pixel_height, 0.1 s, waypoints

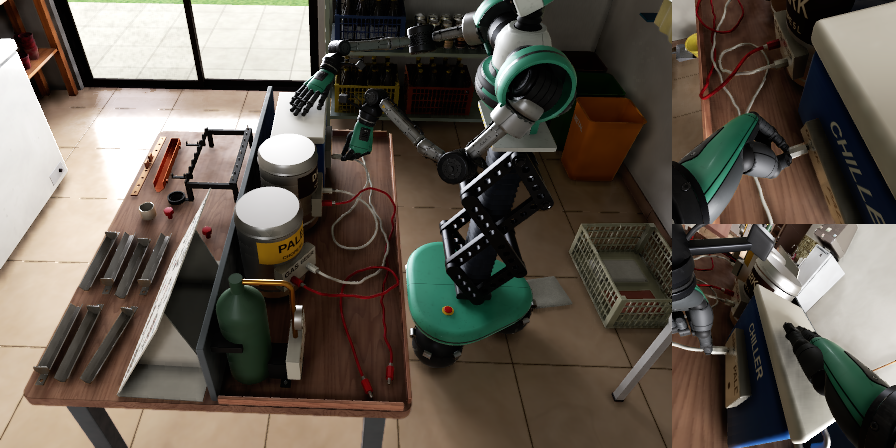R -58 900 1515, -13 98 -18, -56 -22 -80, 30, tips 55 104 74, 26 144 97, 4 155 100, -18 146 97, -40 122 85. L 28 990 1407, -44 81 38, -2 -43 90, 0, tips 13 -42 124, 16 -59 126, 7 -45 63, -10 -43 56, -22 -42 51. Base. Camera 1080, 0 68 73, 100 0 0

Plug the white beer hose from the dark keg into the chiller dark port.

R319118157509495493485t500500500i501493507m513469524r500499501l500499501 L339153092501501502500t504485494i503518493m500500500r500501501l500500501 B500501500
